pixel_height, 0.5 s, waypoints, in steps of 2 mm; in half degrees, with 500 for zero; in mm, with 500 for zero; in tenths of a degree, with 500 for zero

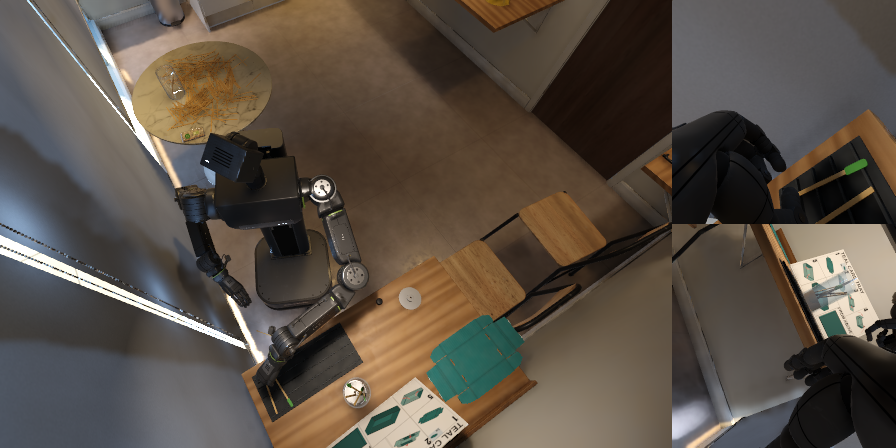R -399 1408 325, 10 89 -44, 83 -32 -45, 81, tips 13 -10 103, 18 89 104, 3 90 105, -11 90 102, -24 88 86. L -230 1276 31, 5 98 -19, 72 10 68, 8, tips 14 -25 90, 15 -54 91, 5 -36 62, -8 -34 55, -18 -33 50. Base. Camera 2205, 0 91 42, 100 0 0

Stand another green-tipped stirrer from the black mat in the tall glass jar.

R240296399 L271374433495512481500t500500500i500500500m500500500r500500499l500500500 B500500500
